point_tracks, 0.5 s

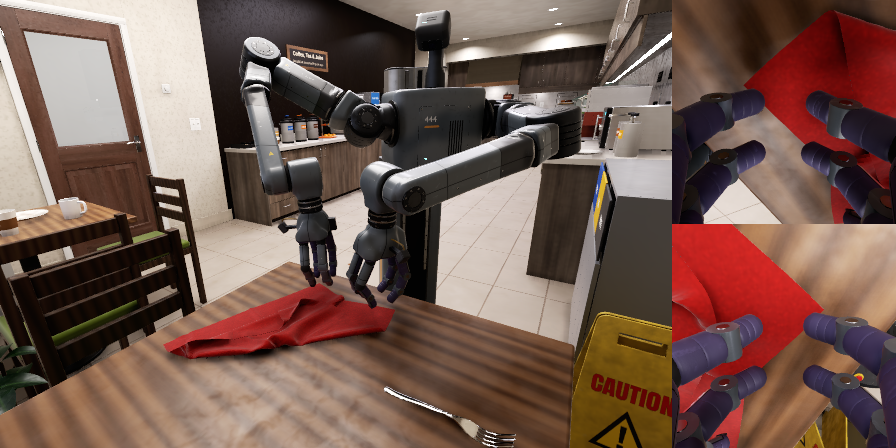R -35 134 864, 15 94 30, 18 -32 93, 29, tips 22 -24 176, 22 24 176, -22 24 175, -22 -24 176. L 96 161 767, 0 91 41, -91 17 -37, 29, tips 22 25 176, 22 -24 176, -22 -24 176, -22 24 176. Camera 1194, -4 -95 -32
0: (314.1, 231.4, 0.828)
1: (319.6, 278.8, 0.841)
2: (323.6, 270.1, 0.886)
3: (0.022, -0.024, 0.176)
4: (0.022, 0.024, 0.176)
5: (-0.022, 0.024, 0.175)
6: (-0.022, -0.024, 0.176)
10: (379.2, 246.6, 0.719)
11: (367.0, 294.9, 0.758)
12: (385.4, 289.7, 0.777)
13: (0.022, 0.025, 0.176)
14: (0.022, -0.024, 0.176)
15: (-0.022, -0.024, 0.176)
16: (-0.022, 0.024, 0.176)

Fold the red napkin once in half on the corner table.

0: (314.3, 238.9, 0.832)
1: (319.7, 286.0, 0.845)
2: (323.7, 277.0, 0.890)
3: (0.022, -0.024, 0.177)
4: (0.022, 0.025, 0.176)
5: (-0.022, 0.025, 0.175)
10: (378.4, 254.8, 0.724)
11: (366.3, 302.3, 0.764)
12: (384.6, 297.0, 0.782)
